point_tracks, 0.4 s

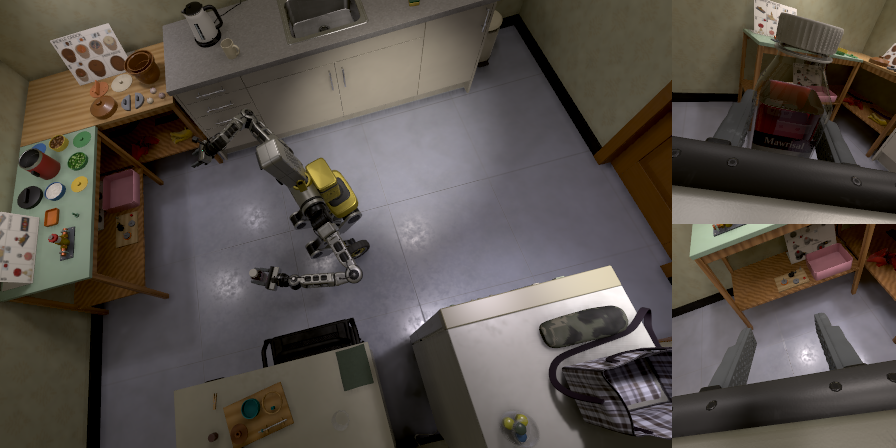R -738 -334 1822, -79 28 54, -8 -93 37, 61. L -401 257 1738, -97 -13 19, 19 -93 32, 55. Base. Camera 1795, -13 -35 -93
0: (207.2, 149.8, 1.757)
1: (192.9, 165.6, 1.807)
2: (194.0, 152.3, 1.837)
10: (277.1, 278.4, 1.715)
11: (256.3, 267.3, 1.750)
12: (252.4, 281.9, 1.726)
base: (0.000, 0.000, 0.000)

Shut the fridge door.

0: (207.3, 149.8, 1.757)
1: (192.9, 165.6, 1.806)
2: (194.0, 152.3, 1.836)
10: (277.1, 278.4, 1.715)
11: (256.0, 268.3, 1.748)
12: (252.7, 280.9, 1.727)
base: (0.121, 0.009, 0.134)
